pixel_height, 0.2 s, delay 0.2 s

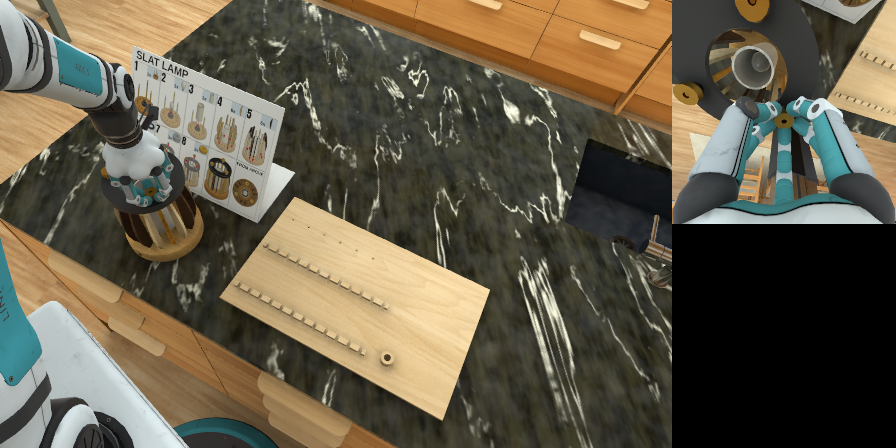R -317 722 540, 0 100 -1, 44 -1 -90, 21, tips 0 -19 147, 18 -6 147, 11 15 147, -10 15 147, -17 -6 147. Base. Camera 954, 6 83 55, 100 -7 0

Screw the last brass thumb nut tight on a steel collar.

R149190232500514500505t500497500i503500500m502503500r498503500l497499500 B500500500
